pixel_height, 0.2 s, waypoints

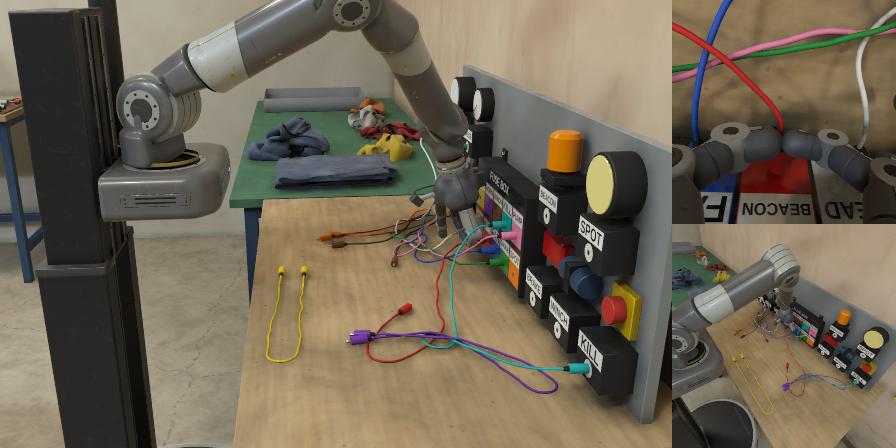R 285 527 1421, 25 96 10, -16 -6 99, 0, tips 0 -14 158, 30 94 177, 0 8 160, -30 94 176. Base. Camera 573, 0 32 95, 100 1 0

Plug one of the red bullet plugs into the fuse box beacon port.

R473240048500499500500t500509494i500500500m500487492r500500500 B500500500
